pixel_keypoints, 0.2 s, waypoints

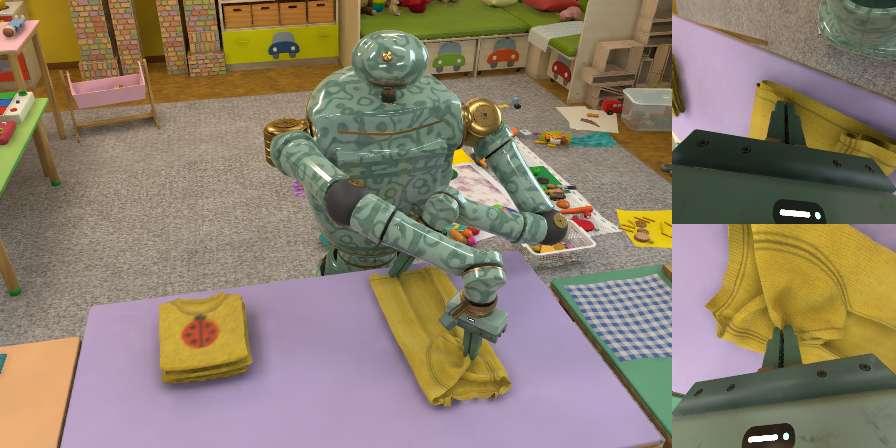R 277 262 1246, 2 83 55, -78 -34 53, 3. L 144 119 1482, -52 77 36, 82 33 46, 2. Base. Camera 1683, -1 -83 -55

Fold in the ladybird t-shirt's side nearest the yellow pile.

R638624500636692502629687499 L587515501560572499556569502
